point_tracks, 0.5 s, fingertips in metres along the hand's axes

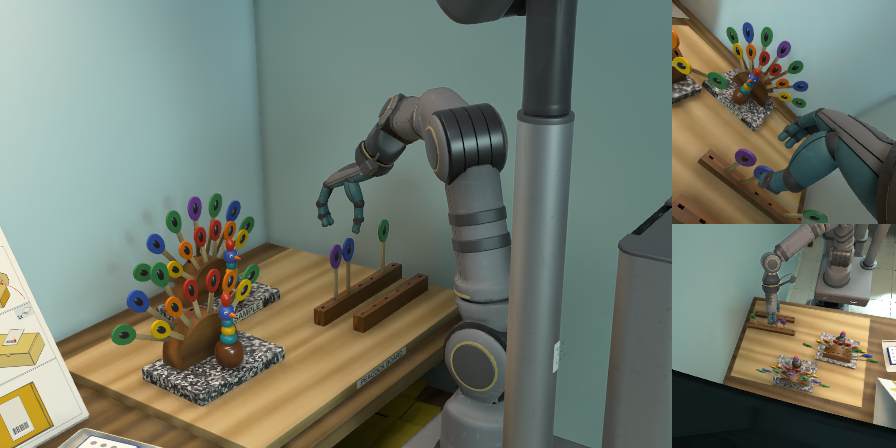R 9 -1 1543, -2 95 31, -80 -20 57, 46, tips 13 10 105, 18 69 105, 3 69 105. Base. Camera 717, -2 -94 -35
0: (341.8, 151.8, 1.507)
1: (356.4, 226.3, 1.525)
2: (324.5, 218.4, 1.562)
3 thumb: (0.013, 0.010, 0.105)
4 index: (0.018, 0.069, 0.105)
5 middle: (0.003, 0.069, 0.105)
base: (0.000, 0.000, 0.000)

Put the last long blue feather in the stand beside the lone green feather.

0: (344.5, 152.4, 1.507)
1: (362.2, 225.6, 1.531)
2: (330.2, 218.0, 1.568)
5 middle: (0.004, 0.068, 0.105)
